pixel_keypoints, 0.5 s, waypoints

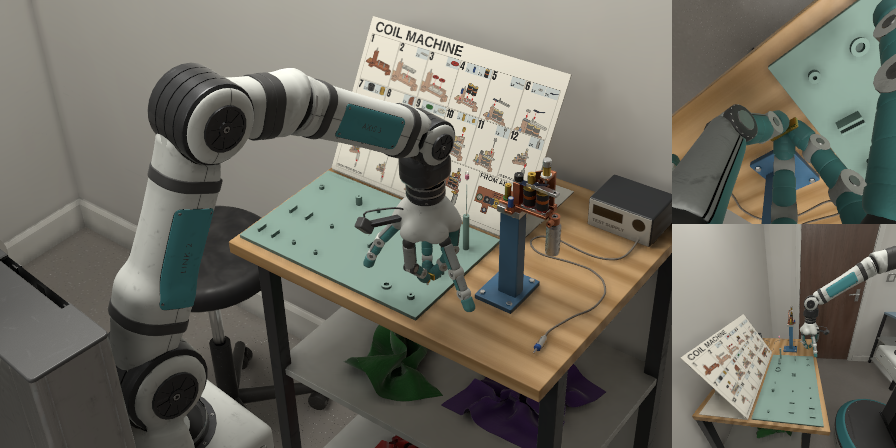R 145 76 1725, 7 80 59, 63 -50 60, 1, tips 0 -7 145, 93 -30 144, 6 8 147, -5 8 147, -99 -32 141. Base. Camera 1162, -6 -80 -59

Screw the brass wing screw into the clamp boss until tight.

R589489467615572473615559472t500511493i497501501m493489493r506491493l499500500 B500500500
